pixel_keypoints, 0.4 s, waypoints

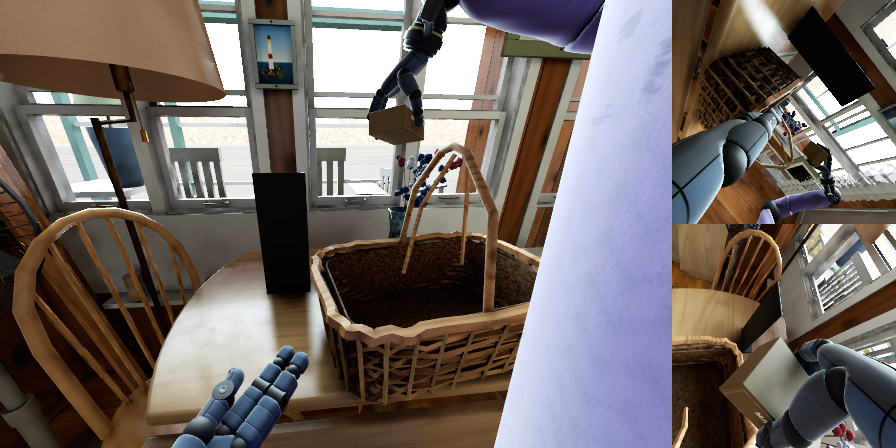R 126 -193 436, 25 93 25, -77 4 64, 64, tips 16 7 107, 26 87 107, 7 87 107. L -81 107 166, 21 -97 16, -44 -24 -87, 26, tips 51 -88 63, 26 -130 85, 7 -130 85. Head -50 20. Camera 409, 0 -94 -34

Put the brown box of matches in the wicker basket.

R602246503631340520594356506t501521498i500479500m500490501 L339918499364729512413701489t500500500i500500500m500501500 E500499
